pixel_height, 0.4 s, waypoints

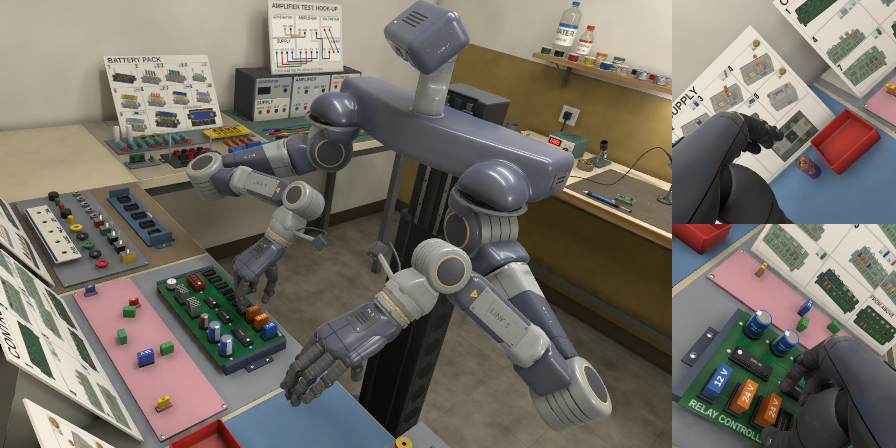R -77 673 844, 1 100 -2, -77 0 -63, 23, tips 14 20 124, 15 73 125, 7 44 72, -10 41 63, -22 39 57. L 60 550 531, -17 98 -9, 86 20 48, 96, tips 15 12 123, 21 -106 124, 4 -106 125, -13 -107 122, -28 -104 102. Base. Camera 741, 7 48 87, 99 -14 0

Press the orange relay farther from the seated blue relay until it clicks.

R264297070500500500499t500500500m500500502r500500503l500500501 B500500500
